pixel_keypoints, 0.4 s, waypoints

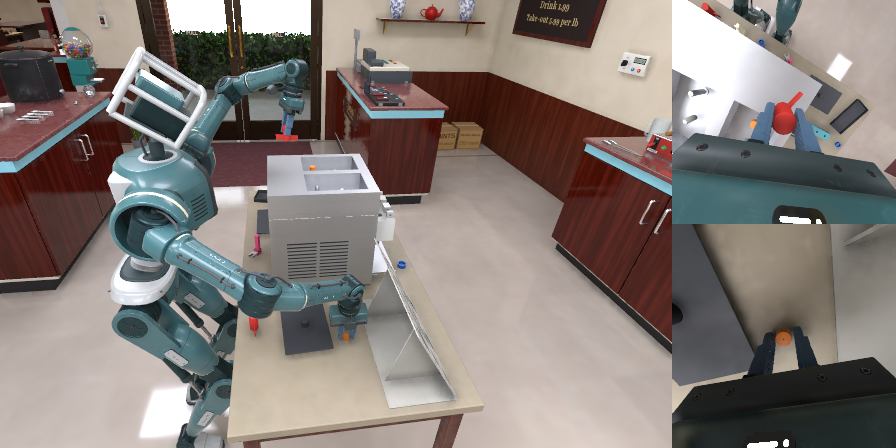R 32 350 1215, -5 81 58, 99 -5 15, 27. L -178 -332 1368, -23 88 42, -43 -48 77, 27. Base. Camera 944, 3 -85 -52

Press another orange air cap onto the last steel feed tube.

R512623498506663500512662497 L455308500448359493451360507 B500500500
